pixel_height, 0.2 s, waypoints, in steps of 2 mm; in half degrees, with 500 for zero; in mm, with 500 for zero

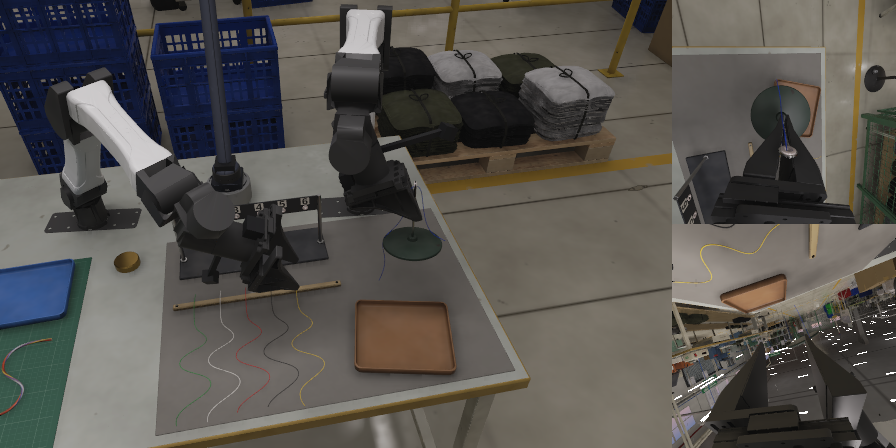R -76 646 617, 89 45 12, -7 -14 99, 53. L 130 564 670, 37 91 -19, -8 -17 -98, 3. Camera 1581, 0 66 75, 100 0 0

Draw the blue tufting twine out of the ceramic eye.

R316266469493484488500 L413212513500510497497
